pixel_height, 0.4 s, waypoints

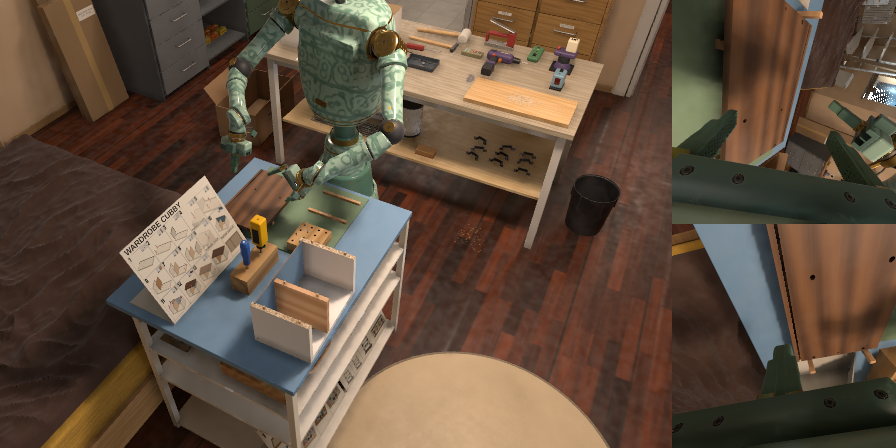R -393 1419 1798, -16 94 -30, 90 1 -45, 0. L -211 1425 1703, -72 58 37, -51 -81 29, 110. Base. Camera 1562, 0 69 72, 100 0 0

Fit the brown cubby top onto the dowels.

R235179083499501500501 L279185138 B500500500
